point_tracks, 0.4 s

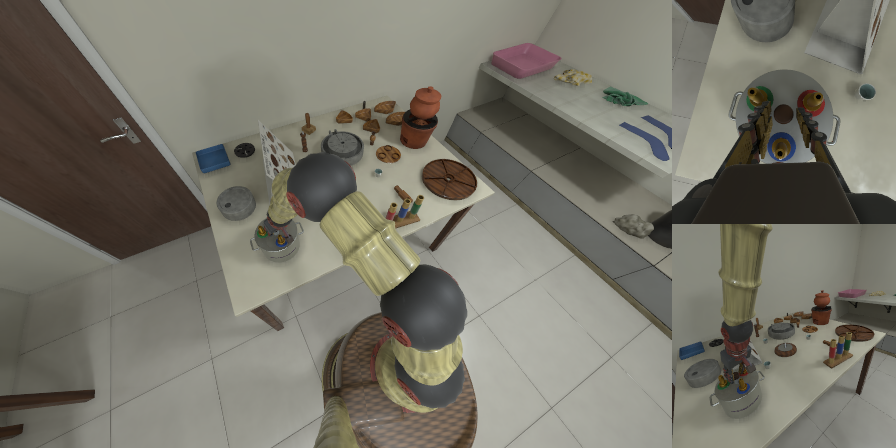R -265 16 1019, -31 17 94, 76 -55 35, 40. Camera 1825, 0 -53 -85
0: (275.7, 221.9, 0.907)
1: (267.6, 230.5, 1.009)
2: (279.5, 222.8, 1.030)

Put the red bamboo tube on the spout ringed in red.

0: (275.8, 216.8, 0.881)
1: (265.8, 227.2, 0.980)
2: (281.6, 217.3, 1.007)
